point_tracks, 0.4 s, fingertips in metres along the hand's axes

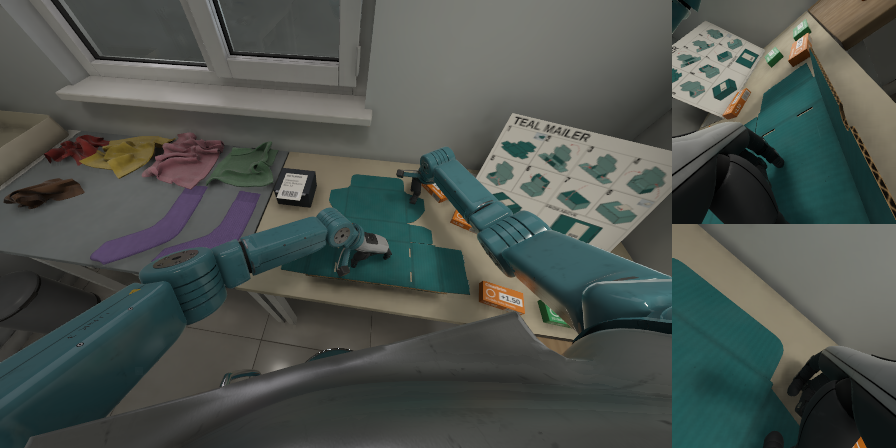R 269 -97 800, -5 70 71, 27 -67 69, 28, tips 16 17 106, 16 77 107, 6 44 75. L 102 107 656, 1 56 83, -97 21 -13, 59, tips 15 5 124, 15 -94 125, 6 -44 70. Base. Head -13 56. Camera 617, 0 -57 -82
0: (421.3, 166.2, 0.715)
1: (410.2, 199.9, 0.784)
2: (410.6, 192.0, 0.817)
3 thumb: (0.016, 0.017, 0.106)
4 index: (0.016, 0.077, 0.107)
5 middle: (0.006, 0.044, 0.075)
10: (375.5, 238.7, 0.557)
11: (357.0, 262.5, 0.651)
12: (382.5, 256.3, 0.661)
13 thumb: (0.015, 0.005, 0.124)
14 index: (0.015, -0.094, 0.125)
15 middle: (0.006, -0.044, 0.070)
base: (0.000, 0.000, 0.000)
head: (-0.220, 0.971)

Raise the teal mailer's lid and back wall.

0: (420.0, 169.5, 0.722)
1: (409.1, 202.7, 0.790)
2: (409.6, 194.7, 0.823)
3 thumb: (0.016, 0.016, 0.106)
10: (373.2, 242.2, 0.569)
11: (357.3, 264.5, 0.664)
12: (377.6, 259.7, 0.673)
13 thumb: (0.015, -0.002, 0.125)
14 index: (0.015, -0.093, 0.126)
15 middle: (0.006, -0.044, 0.071)
